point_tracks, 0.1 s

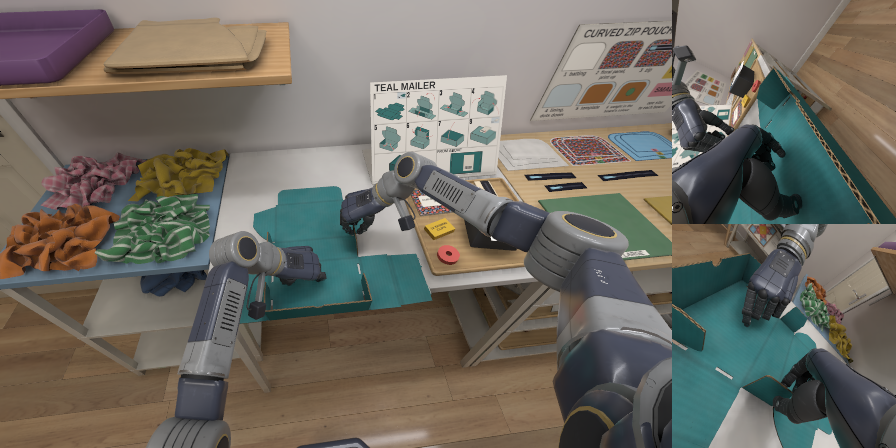R 51 17 799, 0 52 85, -100 4 -2, 0, tips 15 37 125, 16 58 126, 6 44 75, -10 41 66, -21 39 60. L -74 137 749, -3 42 91, -99 12 -9, 38, tips 13 -8 124, 14 -79 125, 7 -44 73, -10 -40 65, -21 -40 58. Base. Head -7 49. Camera 1489, 0 -66 -75
0: (357.6, 202.7, 0.697)
1: (358.6, 229.5, 0.799)
2: (350.8, 229.7, 0.799)
3: (0.015, 0.037, 0.125)
4: (0.016, 0.058, 0.126)
5: (0.006, 0.044, 0.075)
6: (-0.010, 0.041, 0.066)
7: (-0.021, 0.039, 0.060)
10: (301.1, 265.2, 0.640)
11: (292.3, 281.3, 0.747)
12: (316.3, 278.1, 0.752)
13: (0.013, -0.008, 0.124)
14: (0.014, -0.079, 0.125)
15: (0.007, -0.044, 0.073)
16: (-0.010, -0.040, 0.065)
17: (-0.021, -0.040, 0.058)
base: (0.000, 0.000, 0.000)
head: (-0.120, 0.849)

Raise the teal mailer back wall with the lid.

0: (358.1, 202.6, 0.699)
1: (359.1, 229.4, 0.801)
2: (351.4, 229.7, 0.801)
3: (0.015, 0.042, 0.125)
4: (0.017, 0.052, 0.126)
10: (300.0, 269.3, 0.654)
11: (292.9, 285.2, 0.761)
12: (316.1, 282.1, 0.765)
13: (0.015, -0.011, 0.125)
14: (0.015, -0.084, 0.125)
16: (-0.010, -0.040, 0.064)
head: (-0.117, 0.848)
